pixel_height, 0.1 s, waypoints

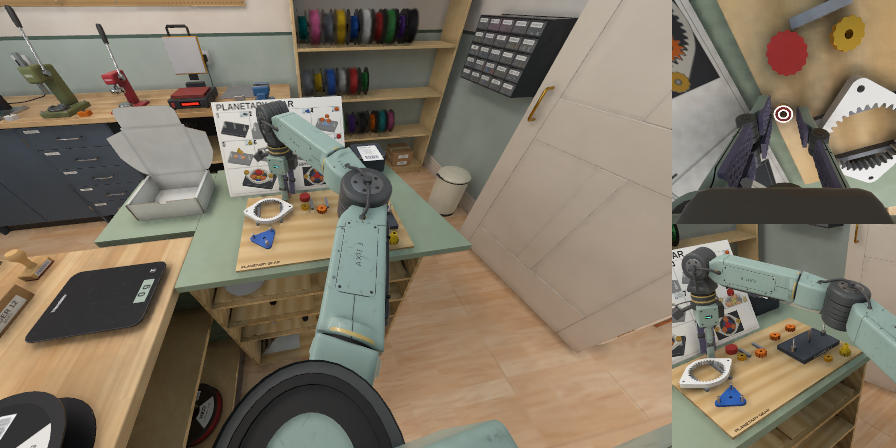R -167 463 622, -1 100 0, -20 0 -98, 28. Camera 491, 0 70 71, 100 0 0

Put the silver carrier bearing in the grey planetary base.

R286191028500500500491
